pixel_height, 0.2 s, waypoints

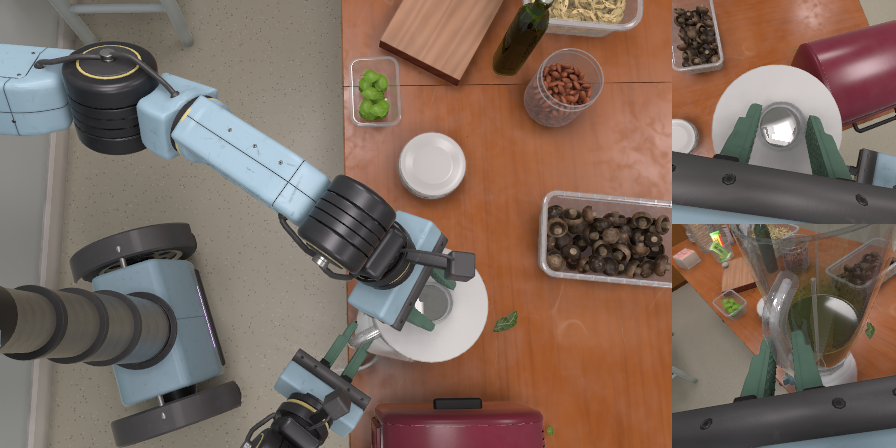R 33 868 10, 50 46 73, 83 0 -56, 17. L 117 730 50, 50 82 -28, -49 0 -87, 44. Camera 1164, 0 98 19, 100 0 0

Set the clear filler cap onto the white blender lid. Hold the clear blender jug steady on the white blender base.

R357336297500500500495 L432301429500500500496
